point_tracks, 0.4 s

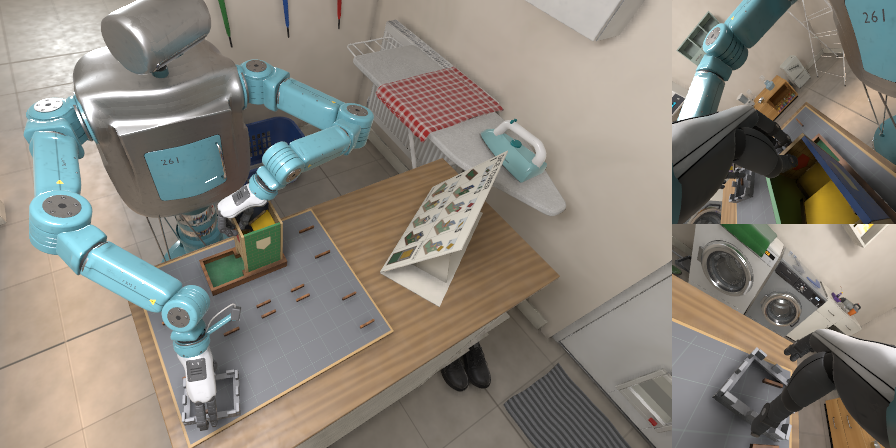R -264 355 797, -11 60 79, 19 79 -58, 96, tips 15 -12 123, 21 106 124, 4 106 126. L -238 7 911, -15 60 79, 89 -27 37, 4, tips 16 -37 124, 23 -57 126, 4 -56 125. Base. Camera 1814, 12 -60 -79
0: (200.2, 375.1, 0.702)
1: (209.8, 363.4, 0.830)
2: (209.6, 421.4, 0.763)
3: (0.015, -0.012, 0.123)
4: (0.021, 0.106, 0.124)
5: (0.004, 0.106, 0.126)
10: (233.1, 192.8, 0.817)
11: (241.1, 224.5, 0.916)
12: (231.3, 227.2, 0.907)
13: (0.016, -0.037, 0.124)
14: (0.023, -0.057, 0.126)
15: (0.004, -0.056, 0.125)
base: (0.000, 0.000, 0.000)

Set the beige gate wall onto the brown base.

0: (200.3, 375.1, 0.702)
1: (209.9, 363.5, 0.830)
2: (209.7, 421.4, 0.763)
3: (0.015, -0.012, 0.124)
10: (233.2, 193.1, 0.818)
11: (245.1, 223.7, 0.920)
12: (227.4, 228.5, 0.904)
13: (0.015, -0.027, 0.124)
14: (0.022, -0.066, 0.126)
15: (0.004, -0.067, 0.125)
